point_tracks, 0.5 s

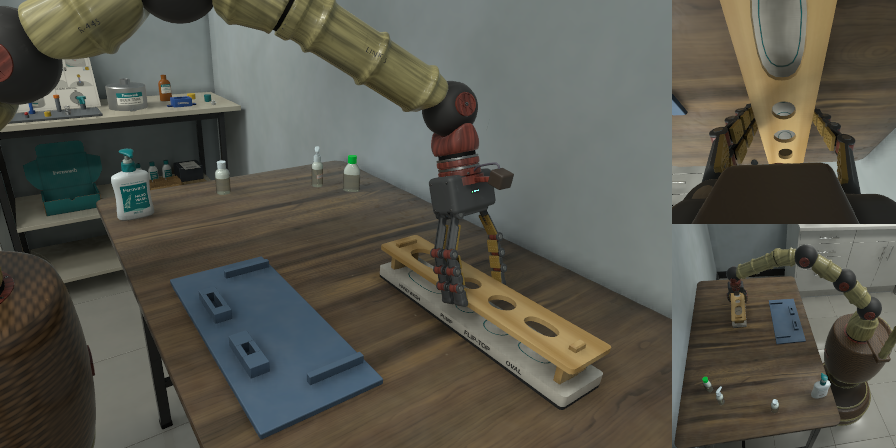R 222 97 752, 18 98 11, 84 -21 50, 87. Base. Camera 465, 2 -91 -41
0: (464.4, 209.9, 0.739)
1: (451.4, 294.3, 0.726)
2: (498.7, 275.4, 0.779)
base: (0.000, 0.000, 0.000)

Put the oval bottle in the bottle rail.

0: (464.5, 209.1, 0.739)
1: (447.9, 294.9, 0.721)
2: (501.8, 273.5, 0.783)
